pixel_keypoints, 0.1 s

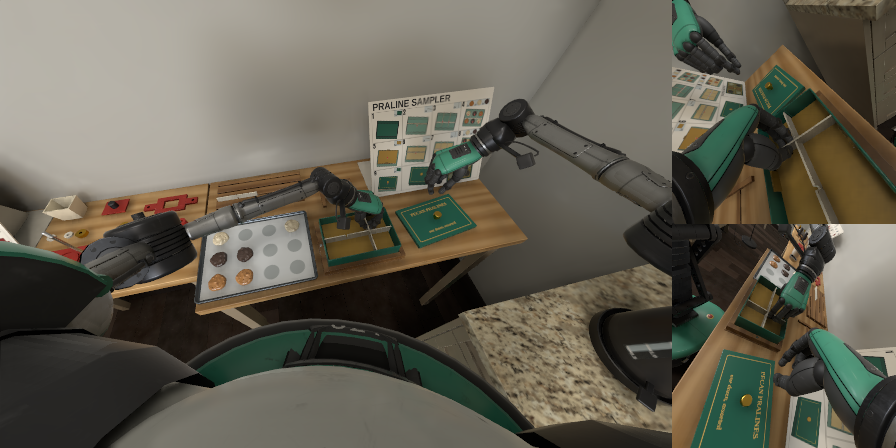R 280 -94 620, 1 56 83, -100 4 -2, 4, tips 15 34 125, 16 61 126, 6 44 74, -10 40 66, -21 39 59. L 94 3 664, 6 54 84, -98 20 -5, 0, tips 15 -40 123, 24 -53 125, 7 -53 125, -10 -43 55, -22 -42 50. Base. Head 8 56. Camera 611, 0 -56 -83

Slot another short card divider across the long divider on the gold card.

R618395500605448500594448500t500500500i500500500m499500499r500500500l500500500 L533462501525502500535499501t500500500m500500500r500501500l501500500 B500500500
